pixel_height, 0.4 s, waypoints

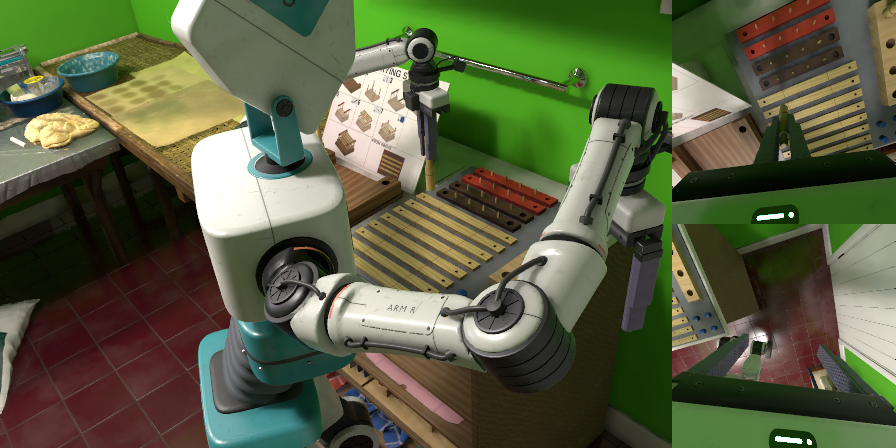R 284 604 670, 0 100 0, 24 0 -97, 128. L 125 742 1356, 0 100 0, 41 0 -91, 15. Base. Camera 923, -7 56 83, 99 13 0

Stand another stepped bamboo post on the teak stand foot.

R600287319500500500500 L383142167501498501485
